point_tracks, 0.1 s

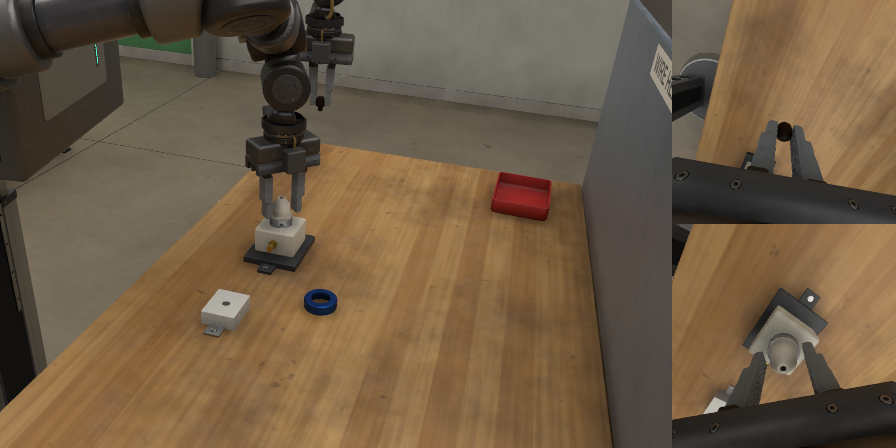R -89 -28 1087, -6 88 47, 84 -21 50, 44. L -29 -239 1256, -6 88 47, 99 10 -6, 17. Base. Camera 575, 6 -88 -47
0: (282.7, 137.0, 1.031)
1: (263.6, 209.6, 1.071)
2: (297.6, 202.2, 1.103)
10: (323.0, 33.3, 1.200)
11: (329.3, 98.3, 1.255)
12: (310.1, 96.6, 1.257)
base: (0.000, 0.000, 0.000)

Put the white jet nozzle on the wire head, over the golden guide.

0: (282.5, 127.6, 1.023)
1: (263.4, 201.1, 1.063)
2: (297.7, 193.8, 1.095)
10: (322.8, 33.0, 1.200)
11: (327.6, 97.9, 1.255)
12: (311.5, 96.5, 1.257)
